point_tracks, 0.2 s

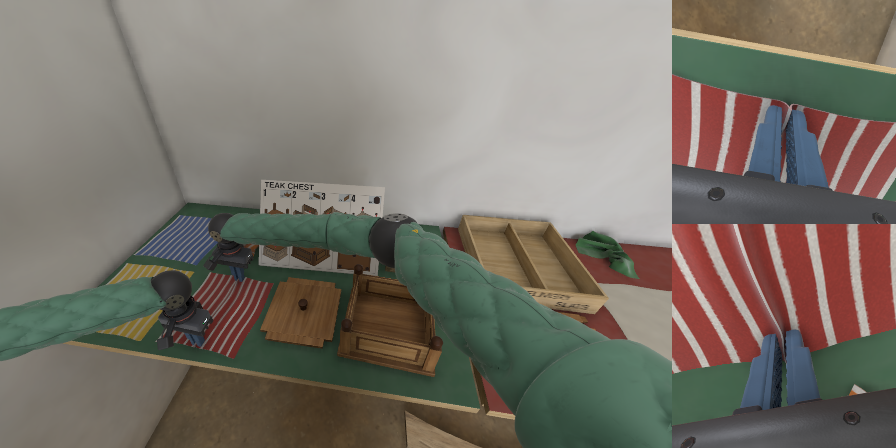R -324 178 943, 0 80 60, -98 -13 17, 6. L -374 314 761, 0 80 61, -98 -13 17, 6. Camera 723, 1 -80 -60
0: (230.4, 249.4, 0.871)
1: (241.9, 276.6, 0.941)
2: (234.7, 275.4, 0.945)
10: (182.0, 312.6, 0.688)
11: (192.3, 338.4, 0.763)
12: (201.0, 340.3, 0.758)

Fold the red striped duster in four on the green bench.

0: (230.8, 249.8, 0.872)
1: (241.6, 276.9, 0.943)
2: (235.8, 275.8, 0.946)
10: (182.1, 313.1, 0.689)
11: (193.2, 339.0, 0.763)
12: (200.3, 340.6, 0.759)
